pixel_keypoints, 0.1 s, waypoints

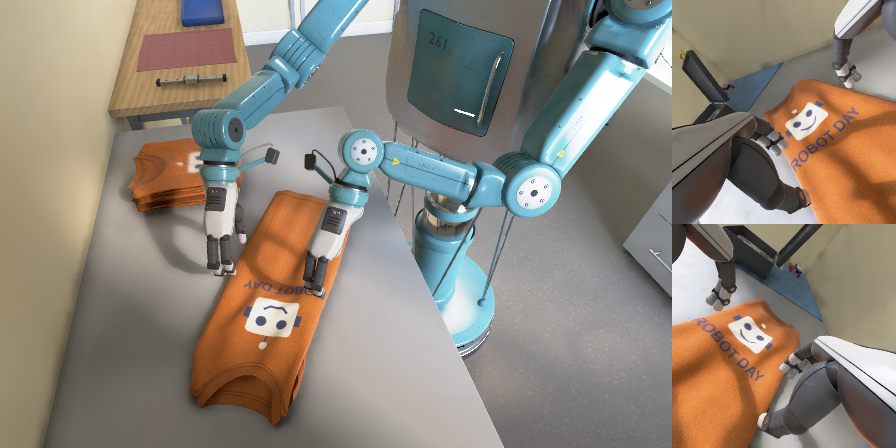R -185 53 772, 7 70 71, -16 71 -69, 62, tips 15 8 124, 21 85 125, 4 85 125. L -24 82 744, -7 68 73, 33 -68 66, 62, tips 15 -8 125, 21 -85 125, 4 -85 126. Base. Camera 652, 0 -70 -72

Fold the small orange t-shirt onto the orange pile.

R386485515410529515395582511t500500500i500500500m500500500 L489512521494552520477606517t500500500i500500500m500500500 B500500500
